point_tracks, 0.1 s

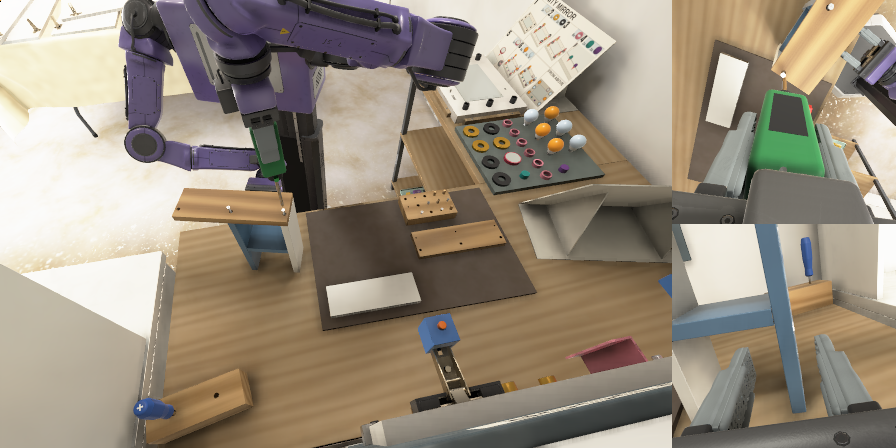R -215 -21 875, -7 82 -57, -100 -6 4, 50. L -115 -132 523, 2 56 83, -34 -78 53, 46. Base. Camera 799, -2 -56 -83
0: (265.0, 182.7, 0.944)
1: (269.2, 216.1, 0.874)
2: (243.9, 214.6, 0.877)
10: (246.9, 72.7, 0.423)
11: (260.5, 129.8, 0.540)
12: (269.5, 155.8, 0.505)
base: (0.000, 0.000, 0.000)

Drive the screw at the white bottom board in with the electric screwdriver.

0: (263.4, 187.2, 0.938)
1: (267.4, 221.4, 0.868)
2: (242.0, 220.1, 0.872)
10: (247.6, 72.1, 0.422)
11: (261.7, 131.2, 0.537)
12: (269.3, 153.4, 0.507)
